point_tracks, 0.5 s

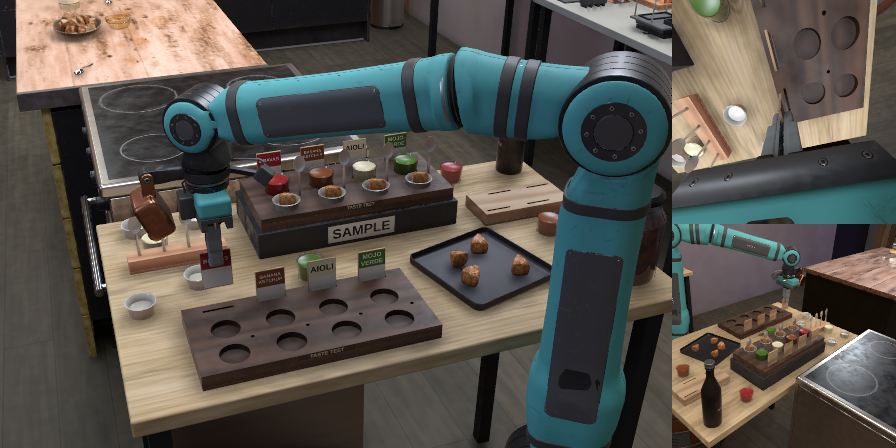R -184 49 1240, 2 88 48, 31 45 -84, 3. Camera 1587, 0 -87 -50
0: (206.7, 184.3, 1.183)
1: (212.7, 251.5, 1.250)
2: (215.5, 258.7, 1.231)

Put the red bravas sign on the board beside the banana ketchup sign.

0: (206.2, 196.7, 1.187)
1: (211.6, 263.0, 1.254)
2: (214.8, 270.9, 1.234)
